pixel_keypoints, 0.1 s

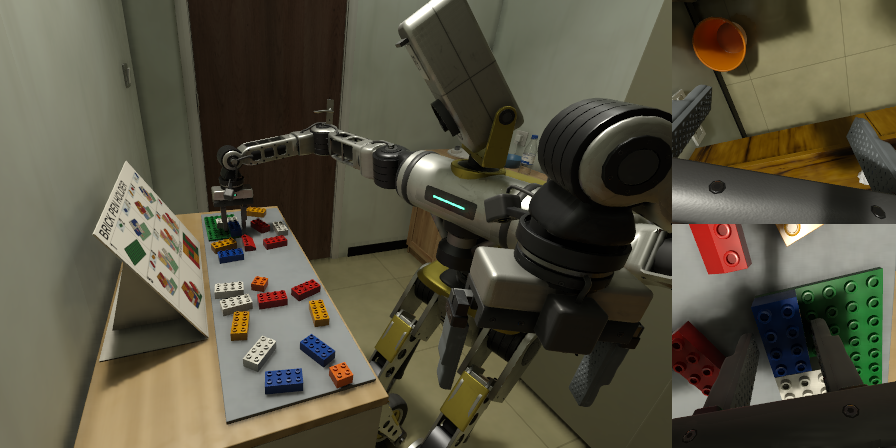R -309 3 1086, -7 90 44, -92 11 -37, 43. L 160 140 322, -6 90 44, 99 10 -6, 110. Base. Camera 1331, 6 -90 -43

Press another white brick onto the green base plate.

R396436485409490485388494486 L720563501 B500500500
